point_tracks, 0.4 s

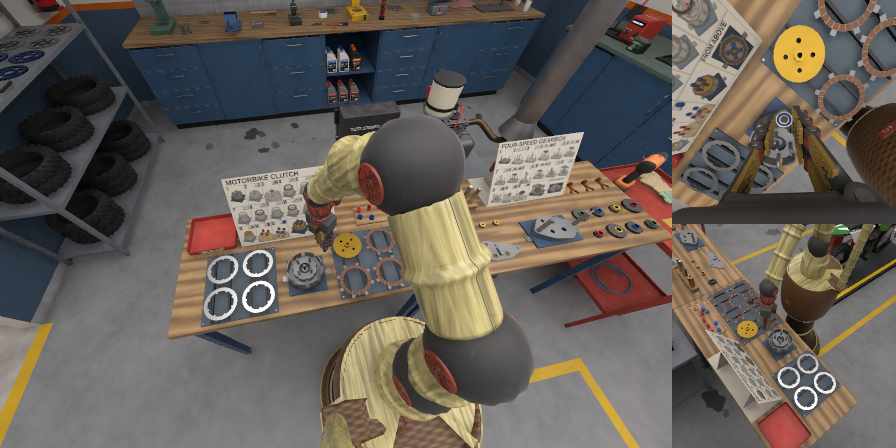R -47 67 894, 0 55 84, 81 49 -32, 26. Base. Camera 926, 0 -56 -83
0: (320.5, 223.4, 0.794)
1: (317.2, 238.1, 0.902)
2: (327.1, 244.5, 0.887)
base: (0.000, 0.000, 0.000)

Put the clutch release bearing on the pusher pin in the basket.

0: (298.9, 239.5, 0.763)
1: (298.5, 253.7, 0.869)
2: (307.1, 259.2, 0.857)
